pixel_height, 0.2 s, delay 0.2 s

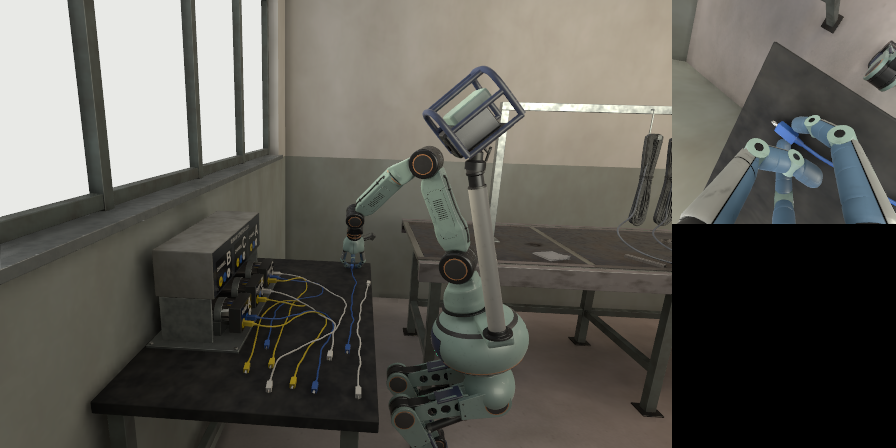R 87 580 1663, 1 91 41, -4 41 -91, 29, tips 0 29 102, 17 9 147, -17 9 147. Base. Camera 599, 1 24 97, 100 -3 0

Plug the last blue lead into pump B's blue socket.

R352262020500500500498i496498500m504498500 B500500500
